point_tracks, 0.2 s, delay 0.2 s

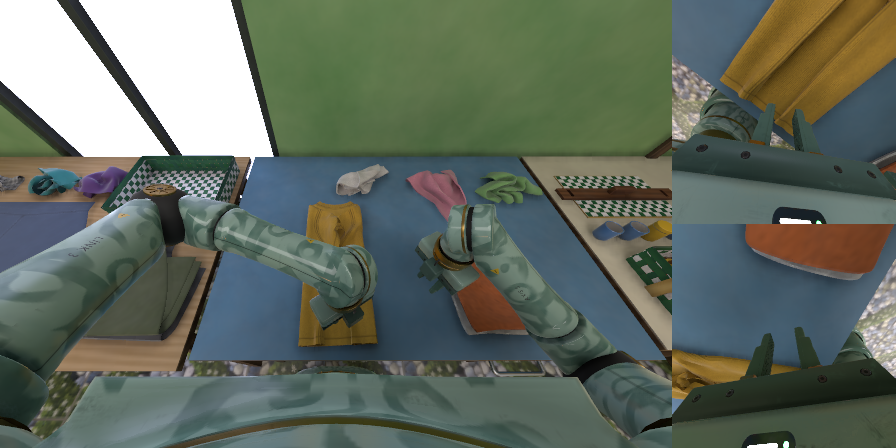R 215 131 519, 0 59 81, 46 72 -53, 30. L 12 194 488, 0 59 81, 85 -43 31, 26. Base. Head 0 54. Camera 1370, 0 -58 -81
0: (448.8, 255.1, 0.422)
1: (420.5, 270.7, 0.532)
2: (435.3, 289.3, 0.506)
10: (341.9, 293.9, 0.391)
11: (349.1, 306.5, 0.495)
12: (331.5, 318.1, 0.481)
base: (0.000, 0.000, 0.000)
head: (0.001, 0.949)

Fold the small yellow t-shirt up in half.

0: (431.8, 269.8, 0.408)
1: (407.2, 282.2, 0.519)
2: (419.0, 303.1, 0.490)
10: (325.7, 294.8, 0.393)
11: (334.1, 304.9, 0.500)
12: (320.0, 321.3, 0.479)
